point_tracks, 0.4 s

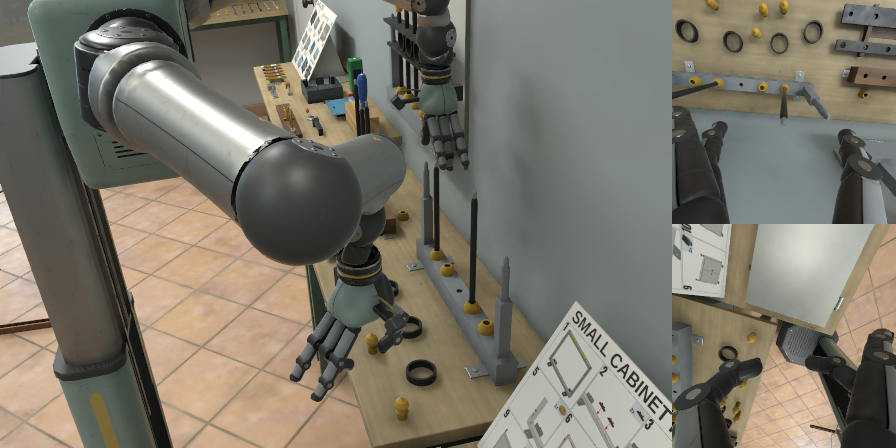R 43 195 933, 8 87 48, -83 32 -45, 44, tips 0 -32 129, 23 96 135, 0 30 131, -23 102 129. L 210 -154 1348, 8 88 47, -20 -45 87, 126, tips 0 74 146, 23 -101 130, 0 -74 147, -23 -100 131. Base. Camera 1618, -8 -87 -48
0: (360.1, 289.6, 0.876)
1: (382.8, 349.2, 0.948)
2: (346.9, 367.6, 0.919)
3: (0.000, -0.032, 0.129)
4: (0.023, 0.096, 0.135)
5: (0.000, 0.030, 0.131)
6: (-0.023, 0.102, 0.129)
10: (435.5, 92.8, 1.292)
11: (424.7, 137.3, 1.412)
12: (448.4, 161.7, 1.285)
13: (0.000, 0.074, 0.146)
14: (0.023, -0.101, 0.130)
15: (0.000, -0.074, 0.147)
16: (-0.023, -0.100, 0.131)
base: (0.000, 0.000, 0.000)

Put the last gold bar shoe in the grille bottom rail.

0: (360.2, 289.7, 0.876)
1: (383.0, 349.2, 0.948)
2: (346.9, 367.7, 0.919)
4: (0.023, 0.100, 0.131)
6: (-0.023, 0.102, 0.130)
10: (415.5, 100.7, 1.330)
11: (408.8, 145.1, 1.440)
12: (427.5, 165.5, 1.332)
13: (0.000, 0.060, 0.145)
14: (0.023, -0.103, 0.129)
15: (0.000, -0.058, 0.147)
16: (-0.023, -0.103, 0.129)
